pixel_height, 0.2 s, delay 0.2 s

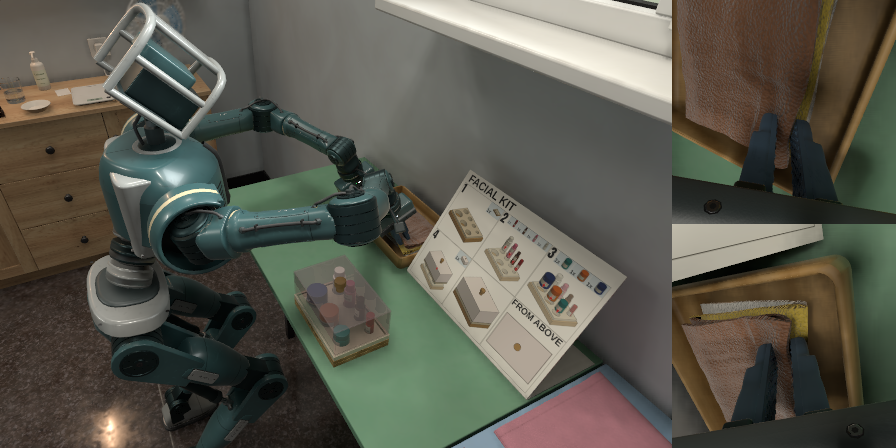R 181 768 998, 37 91 20, -81 42 -41, 13. L 97 770 1165, 37 91 19, -81 42 -40, 13. Base. Camera 823, 0 59 81, 100 -1 0

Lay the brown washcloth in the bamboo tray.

R401236058500500500517 L366201056500500500515 B500500500
